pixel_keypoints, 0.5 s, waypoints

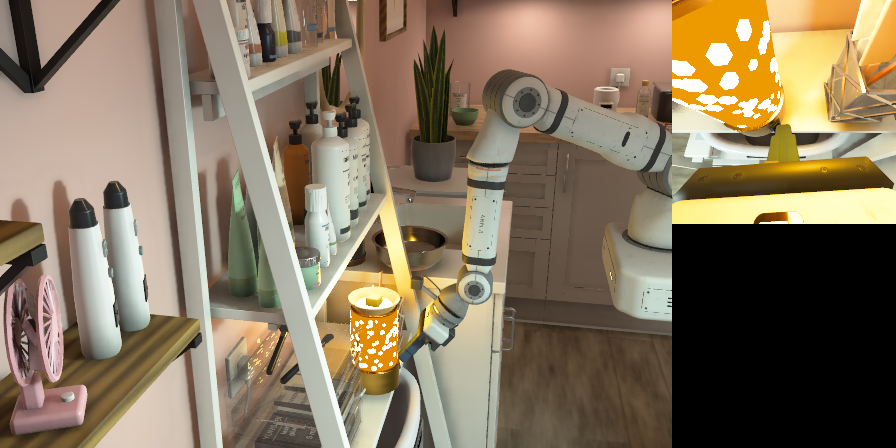R 145 278 1517, -60 71 37, 17 -33 93, 0. Camera 813, -2 -94 -33

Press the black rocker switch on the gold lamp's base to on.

R617626497579694486581672510
